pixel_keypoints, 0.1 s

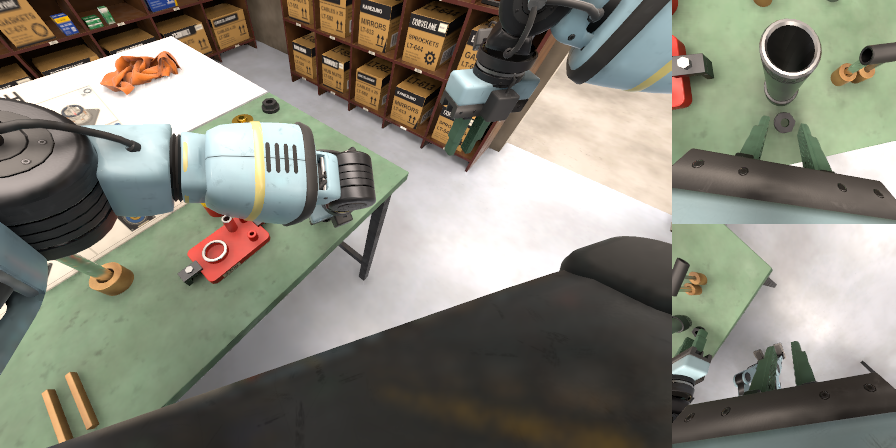R 222 -140 441, 0 55 83, 98 -14 10, 21. L -21 -26 555, -20 16 97, 90 -35 24, 40. Base. Camera 478, 0 -55 -83

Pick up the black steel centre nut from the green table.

R658277499 L499464528501477522476490522 B500500500
